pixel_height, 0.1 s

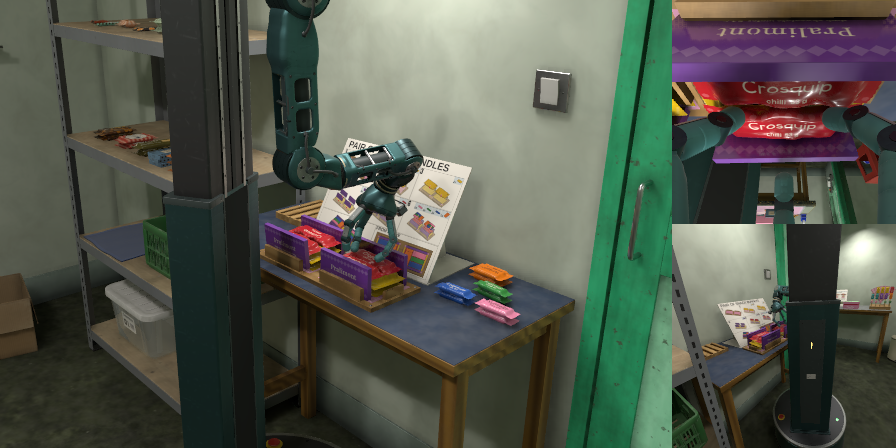R 62 632 1554, -34 89 -31, 24 -23 -94, 74, tips 0 -46 152, 39 23 152, -39 23 152. Base. Camera 730, 0 34 94, 100 -1 0

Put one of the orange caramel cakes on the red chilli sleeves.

R363239123506503492504t500498500i502501500m498501500 B500500500
